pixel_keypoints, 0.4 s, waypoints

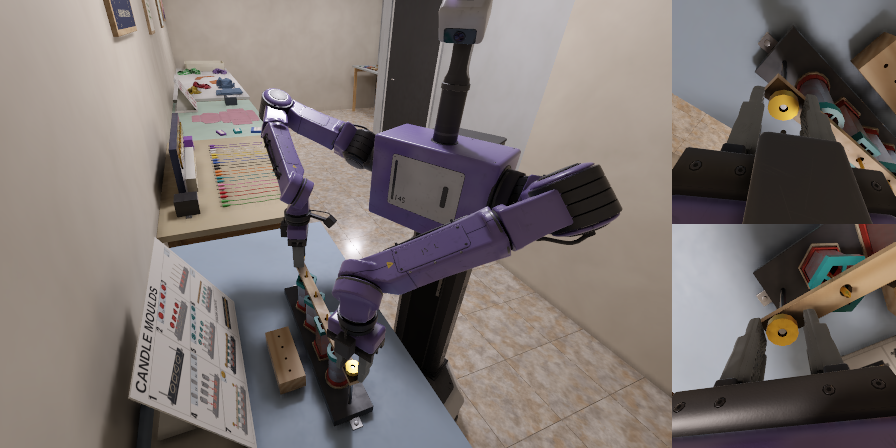R -103 95 937, -2 85 52, 1 52 -85, 39. L 33 277 646, -3 85 52, -81 -32 49, 39. Base. Camera 718, 3 -85 -52

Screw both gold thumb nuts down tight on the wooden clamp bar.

R461495500455544487471553512 L519646498502717462530703535 B500500500
